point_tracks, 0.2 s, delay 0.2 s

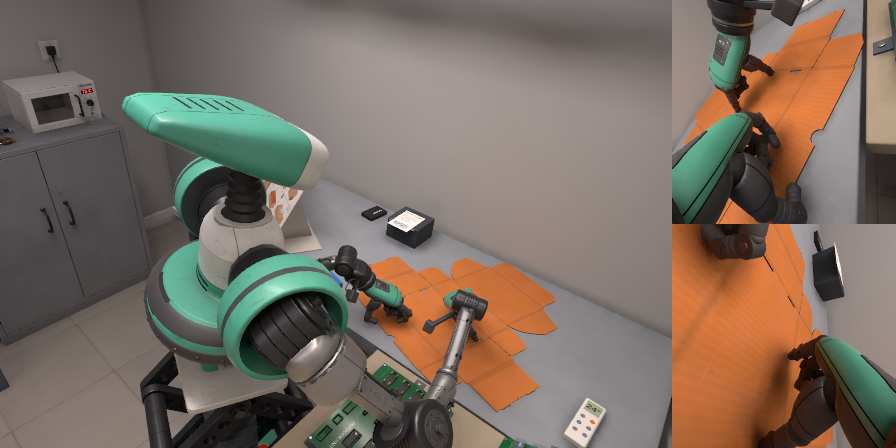R 337 261 1175, 42 68 60, -26 -55 80, 72, tips 11 -12 122, 15 106 124, 6 44 75, -10 41 66, -22 39 60. L 137 264 1169, 5 85 53, -100 -1 10, 32, tips 19 -14 108, 16 -77 108, 6 -44 74, -10 -40 66, -21 -39 60. Base. Camera 843, 5 -84 -54
0: (449.4, 294.9, 1.103)
1: (469.9, 333.7, 1.139)
2: (453.2, 308.8, 1.211)
3: (0.011, -0.012, 0.122)
4: (0.015, 0.106, 0.124)
5: (0.006, 0.044, 0.075)
6: (-0.010, 0.041, 0.066)
7: (-0.022, 0.039, 0.060)
10: (387.1, 287.8, 1.105)
11: (376.7, 322.1, 1.172)
12: (396.3, 322.7, 1.167)
13: (0.019, -0.014, 0.108)
14: (0.016, -0.077, 0.108)
15: (0.006, -0.044, 0.074)
16: (-0.010, -0.040, 0.066)
17: (-0.021, -0.039, 0.060)
base: (0.000, 0.000, 0.000)

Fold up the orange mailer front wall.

0: (449.3, 298.7, 1.110)
1: (467.7, 335.8, 1.150)
2: (453.9, 315.1, 1.212)
3: (0.018, -0.008, 0.123)
4: (0.020, 0.098, 0.127)
5: (0.006, 0.043, 0.076)
7: (-0.021, 0.039, 0.060)
10: (389.6, 279.5, 1.096)
11: (382.7, 313.6, 1.166)
12: (400.2, 314.2, 1.157)
13: (0.013, -0.020, 0.105)
15: (0.006, -0.044, 0.073)
16: (-0.010, -0.041, 0.065)
